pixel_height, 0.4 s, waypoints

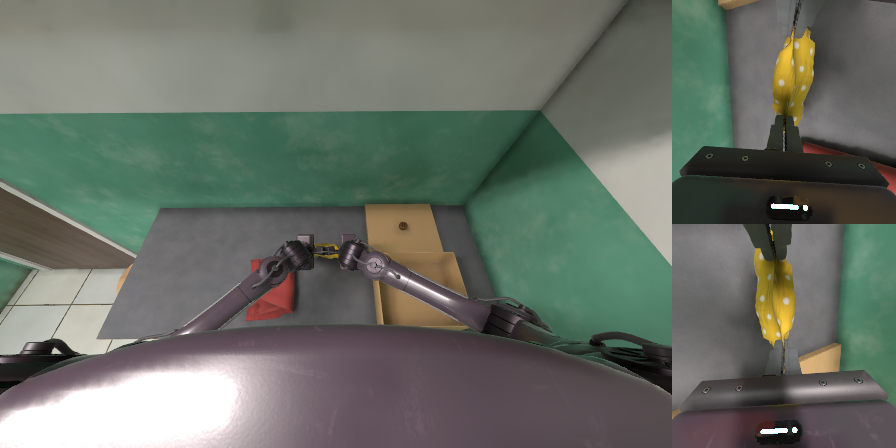R 30 737 350, -7 86 50, 0 -50 87, 2. L -87 737 350, 10 86 50, 1 50 -86, 2. Base. Head 0 58. Camera 856, 0 85 53, 100 0 0

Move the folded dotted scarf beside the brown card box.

R344280059496500500498 L311280060496500500498 B500500500
